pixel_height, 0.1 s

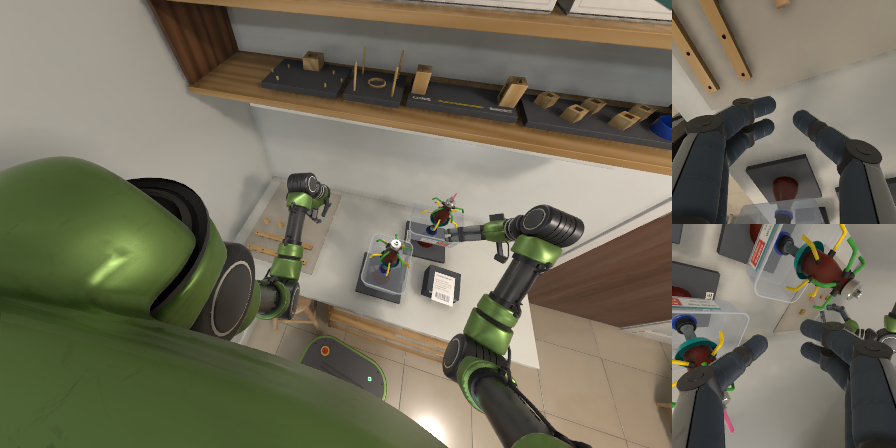R 359 592 349, -65 69 30, -75 -55 -36, 30, tips 0 -24 146, 12 23 147, -12 23 147. L -64 751 533, -3 100 -6, 68 6 73, 16, tips 0 17 146, 12 -16 147, -12 -16 146. Base. Camera 920, 0 83 55, 100 0 0

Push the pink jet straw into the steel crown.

R452234327500500500499t500500500i500500500m500500500 L308214129504480500501t500501499i500500501m500500500 B500500500
